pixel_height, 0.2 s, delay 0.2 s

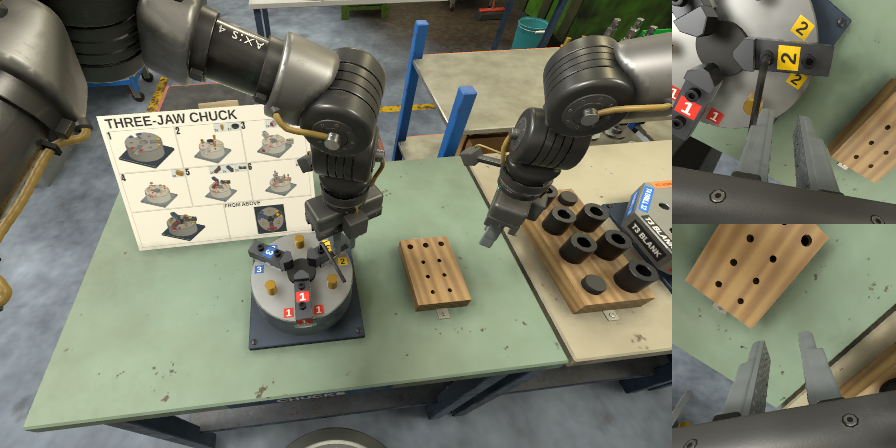R 277 477 355, 0 100 0, 50 0 87, 26. L 11 473 330, -1 100 1, 88 0 47, 18. Base. Camera 647, 0 78 62, 100 0 0

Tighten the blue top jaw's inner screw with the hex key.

R488232171 L320237165504500503500 B500500500
